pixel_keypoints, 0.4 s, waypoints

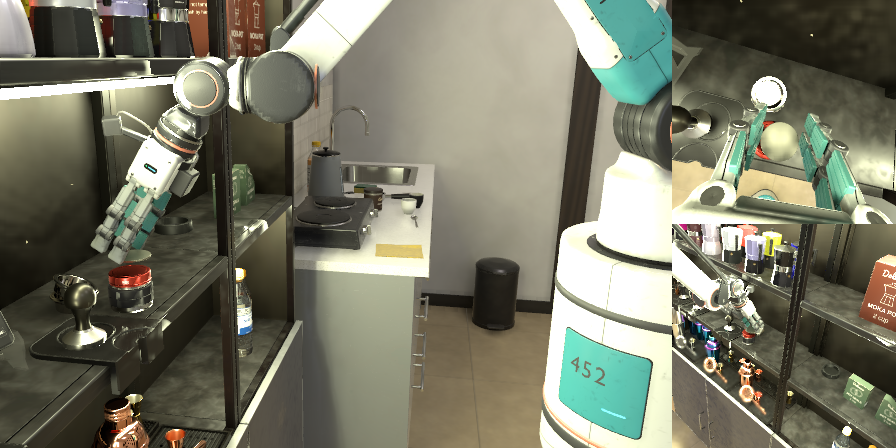R -305 19 870, -53 79 29, 12 -27 96, 51. Camera 350, 1 -96 -27

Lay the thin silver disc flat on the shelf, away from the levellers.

R353409601309510605328494593
